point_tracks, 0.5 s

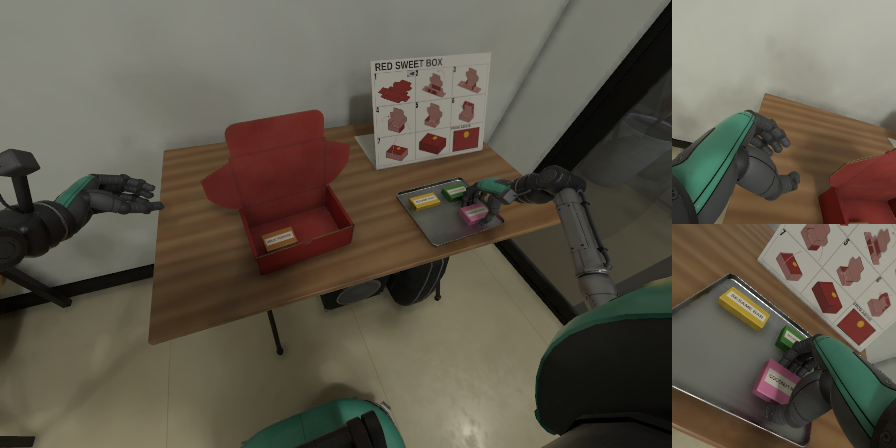R 379 -33 730, -6 62 78, -35 -75 57, 52, tips 15 11 125, 21 79 126, 4 78 126, -12 79 122, -27 75 109. L -346 -49 495, 59 0 81, 65 60 -47, 36, tips 15 -21 124, 21 -72 125, 4 -72 125, -12 -73 122, -28 -75 109. Base. Head -20 41. Camera 1245, 6 -63 -77
0: (496.6, 177.9, 0.636)
1: (481.9, 220.5, 0.709)
2: (465.0, 201.6, 0.750)
3: (0.015, 0.011, 0.125)
4: (0.021, 0.079, 0.126)
5: (0.004, 0.078, 0.126)
6: (-0.012, 0.079, 0.122)
7: (-0.027, 0.075, 0.109)
10: (56.8, 189.9, 0.398)
11: (154.1, 205.0, 0.482)
12: (144.6, 188.4, 0.508)
13: (0.015, -0.021, 0.124)
14: (0.021, -0.072, 0.125)
15: (0.004, -0.072, 0.125)
16: (-0.012, -0.073, 0.122)
17: (-0.028, -0.075, 0.109)
base: (0.000, 0.000, 0.000)
head: (-0.341, 0.722)

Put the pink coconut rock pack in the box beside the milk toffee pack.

0: (496.6, 177.8, 0.636)
1: (479.5, 217.8, 0.715)
2: (467.2, 204.0, 0.745)
3: (0.015, 0.018, 0.124)
4: (0.021, 0.073, 0.125)
5: (0.004, 0.074, 0.125)
6: (-0.012, 0.070, 0.122)
7: (-0.027, 0.072, 0.109)
10: (56.7, 189.9, 0.398)
11: (154.1, 205.1, 0.482)
12: (144.5, 188.3, 0.508)
13: (0.015, -0.022, 0.124)
14: (0.021, -0.072, 0.126)
